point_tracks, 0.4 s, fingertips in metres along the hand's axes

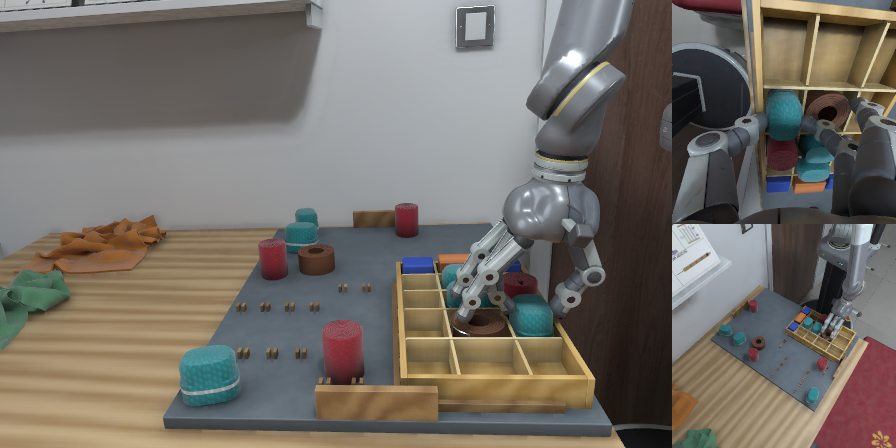R 267 105 692, -2 92 38, -100 -5 7, 43, tips 0 -34 175, 30 95 176, 0 32 178, -30 95 176. Camera 423, -6 -95 -31
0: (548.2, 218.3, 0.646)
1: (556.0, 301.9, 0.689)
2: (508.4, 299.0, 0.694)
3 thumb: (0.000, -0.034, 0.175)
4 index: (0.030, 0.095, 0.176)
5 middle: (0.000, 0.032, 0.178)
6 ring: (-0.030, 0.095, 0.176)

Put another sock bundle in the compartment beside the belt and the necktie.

0: (548.2, 222.1, 0.647)
1: (557.0, 305.6, 0.691)
2: (507.0, 302.3, 0.695)
3 thumb: (0.000, -0.036, 0.175)
5 middle: (0.000, 0.034, 0.178)
